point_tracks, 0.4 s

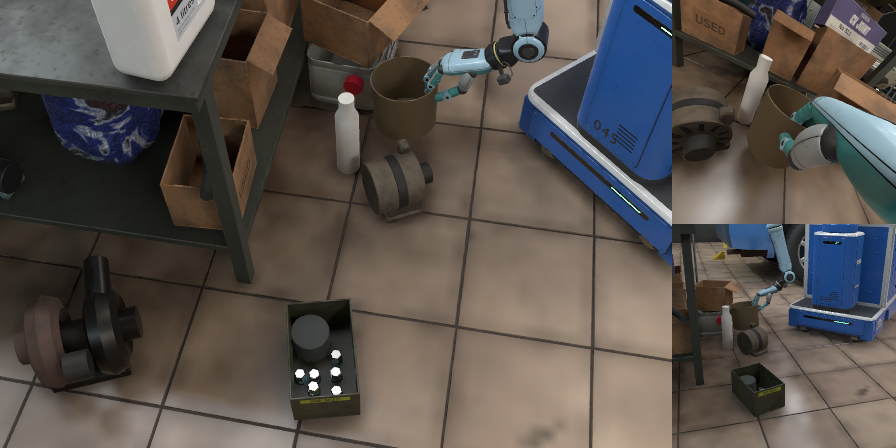R 263 -299 1938, -21 63 75, -92 -39 6, 0, tips 25 75 133, 25 86 151, 5 87 152, -15 94 146, -36 91 131. Camera 1604, -4 -57 -82
0: (459.7, 61.5, 1.848)
1: (447.3, 101.5, 1.937)
2: (439.6, 98.4, 1.938)
3: (0.025, 0.075, 0.133)
4: (0.025, 0.086, 0.151)
5: (0.005, 0.087, 0.152)
6: (-0.015, 0.094, 0.146)
7: (-0.036, 0.091, 0.131)

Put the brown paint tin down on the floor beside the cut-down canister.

0: (446.4, 82.3, 1.902)
1: (433.2, 118.5, 1.995)
2: (425.8, 115.5, 1.995)
3: (0.028, 0.092, 0.118)
4: (0.024, 0.072, 0.149)
5: (0.005, 0.075, 0.149)
6: (-0.015, 0.082, 0.144)
7: (-0.031, 0.103, 0.129)
